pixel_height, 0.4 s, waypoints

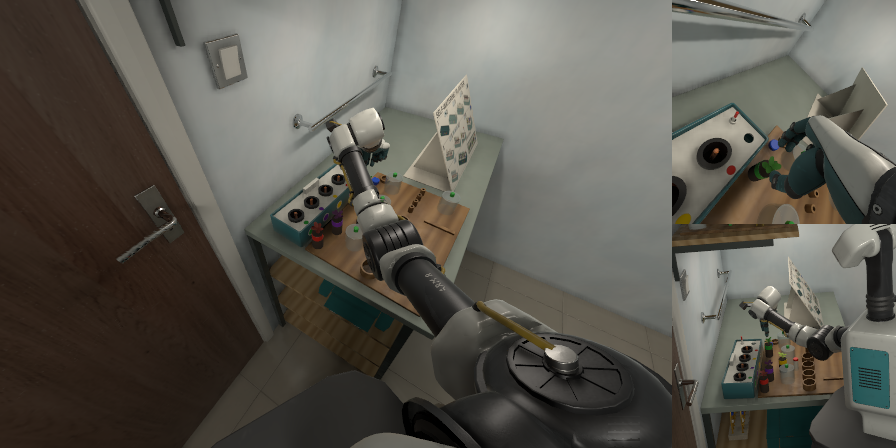R 111 491 693, 1 100 4, 39 -4 92, 38, tips 15 22 124, 23 74 125, 6 75 125, -10 40 65, -21 39 59. Base. Head -28 45. Camera 623, 2 74 67, 100 -2 0

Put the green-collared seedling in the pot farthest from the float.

R368166132499505500509t499494501i500504500m500503500r500500501l500500500 B500500500
